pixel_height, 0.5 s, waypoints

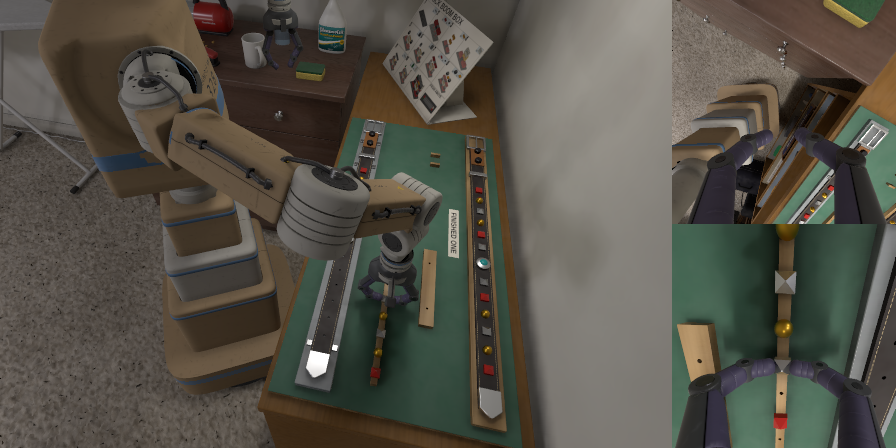R 138 736 416, 0 100 -1, -98 0 21, 13, tips 0 -17 130, 0 13 130. L -126 544 1061, 0 100 0, 95 0 31, 25, tips 0 21 146, 0 -20 147. Base. Camera 757, 3 76 65, 100 -4 0

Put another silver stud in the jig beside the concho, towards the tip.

R376283051500500500487t500503499i500495498 L282062213500500500499t500500500i500500500 B500500500
